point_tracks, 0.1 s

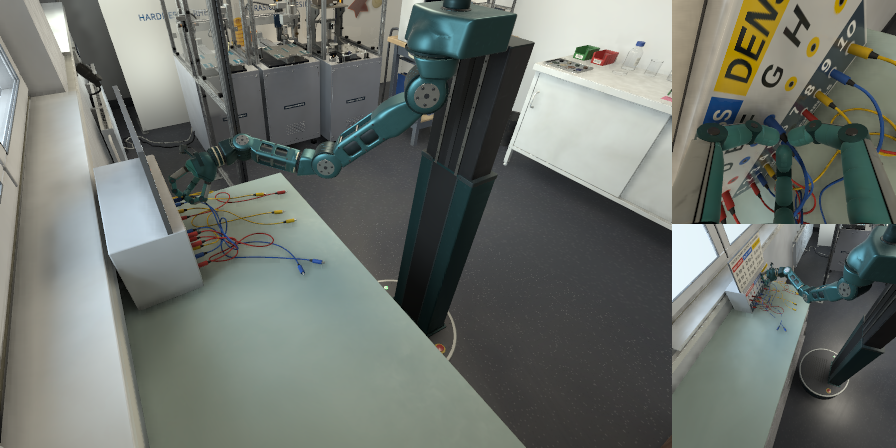R -466 -77 1104, -60 78 18, 60 29 74, 12, tips 0 -15 136, 12 7 135, -12 7 135. Base. Camera 792, 2 -76 -64
0: (202.7, 165.8, 1.082)
1: (176.6, 195.8, 1.092)
2: (186.3, 199.4, 1.116)
3: (0.000, -0.015, 0.136)
4: (0.012, 0.007, 0.135)
5: (-0.012, 0.007, 0.135)
base: (0.000, 0.000, 0.000)

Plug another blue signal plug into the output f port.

0: (202.9, 165.8, 1.082)
1: (175.4, 195.2, 1.089)
2: (188.0, 199.9, 1.120)
3: (0.000, -0.018, 0.137)
4: (0.016, 0.010, 0.137)
5: (-0.017, 0.010, 0.136)
